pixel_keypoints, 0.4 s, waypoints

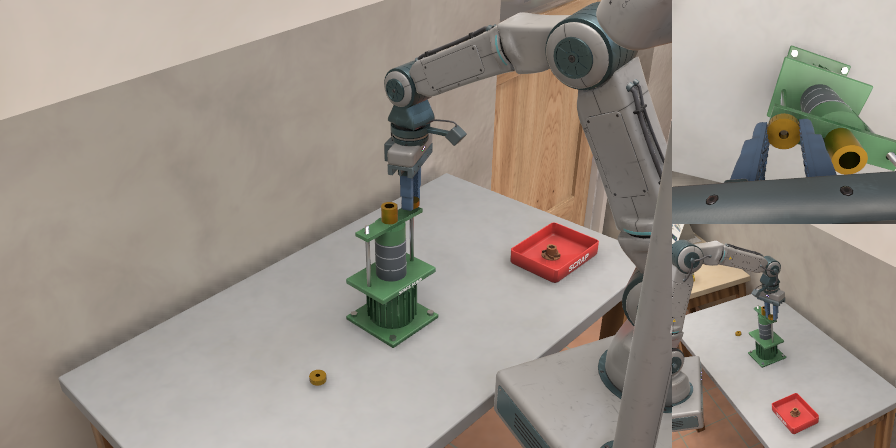R 138 -46 1417, 5 86 51, -41 49 -77, 27. Camera 1719, -6 -86 -51

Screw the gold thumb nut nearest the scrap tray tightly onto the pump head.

R573374501578452503568473498
